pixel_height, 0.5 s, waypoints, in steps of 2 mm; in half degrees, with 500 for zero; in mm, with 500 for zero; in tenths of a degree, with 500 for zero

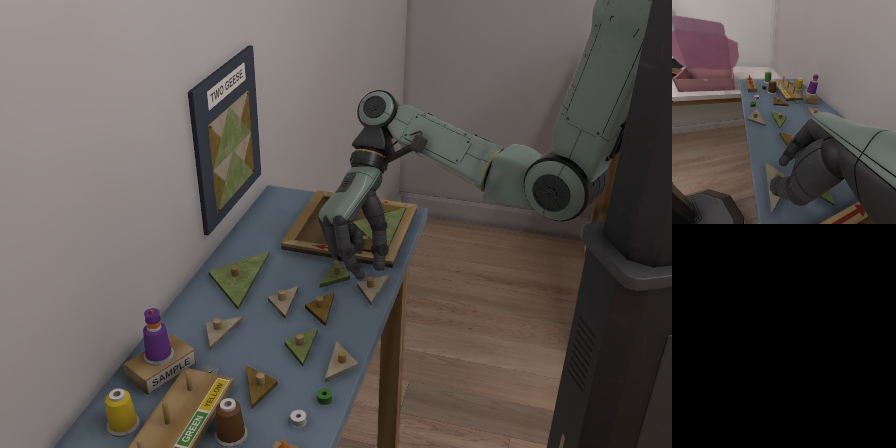R 50 705 1029, 28 90 -35, -82 3 -58, 10, tips 19 36 149, 21 77 151, 8 53 89, -13 49 80. Base. Camera 1603, 0 52 86, 100 1 0

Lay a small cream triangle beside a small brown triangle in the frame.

R367274440500500500501t500500500i500500500m500500500r500500500 B500500500
